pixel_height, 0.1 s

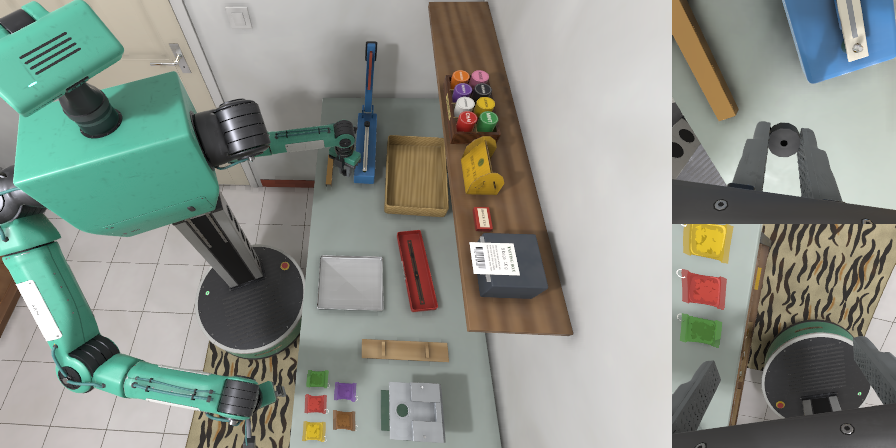R -236 1034 28, 0 100 0, -94 0 -35, 110. L -5 1118 829, 1 100 -1, 84 -1 -55, 23. Base. Camera 1229, -3 88 47, 100 4 0

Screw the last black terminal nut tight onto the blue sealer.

R260400195 L348168116500446502477 B500500500
